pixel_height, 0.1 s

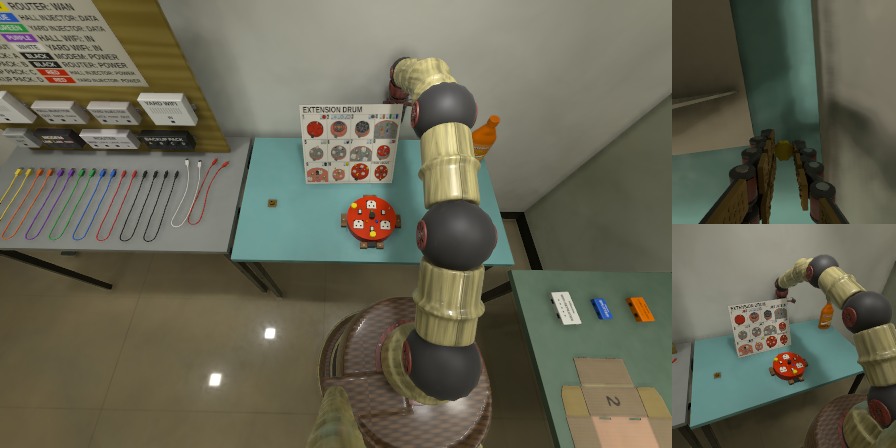R 208 810 782, 1 100 0, 8 0 100, 17. Base. Camera 856, 0 89 45, 100 0 0

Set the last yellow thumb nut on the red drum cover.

R396136061500500500491 B500500500
